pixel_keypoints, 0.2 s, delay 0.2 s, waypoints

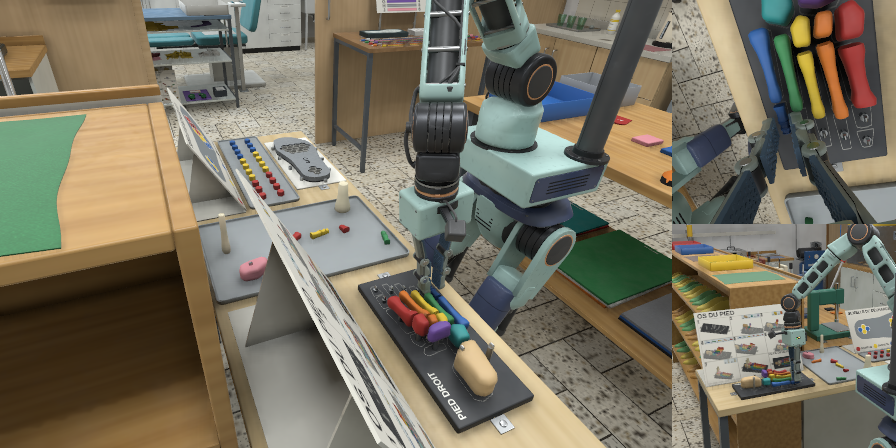R 165 95 732, 10 80 59, -91 31 -27, 16. Base. Camera 1389, 3 -83 -55

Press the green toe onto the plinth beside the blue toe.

R577449549585526546565536548 B500500500
